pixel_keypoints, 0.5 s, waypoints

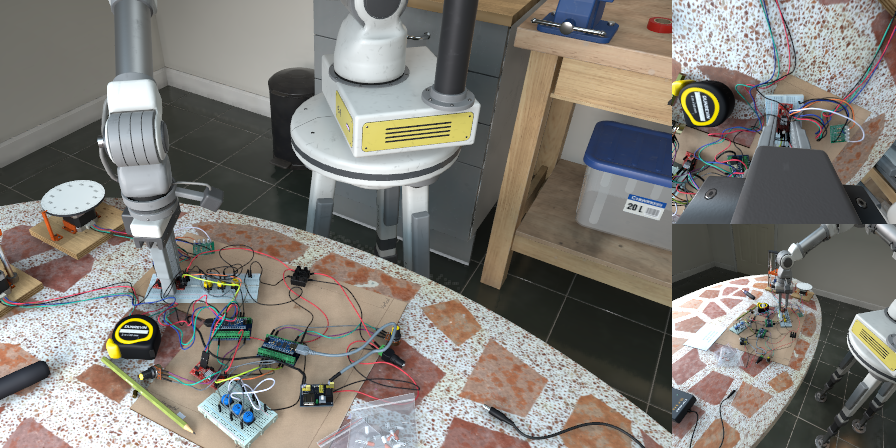R -244 83 865, 0 77 64, 8 -64 76, 19. Camera 625, 1 -79 -62

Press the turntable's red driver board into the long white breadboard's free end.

R321506490335596513339580494
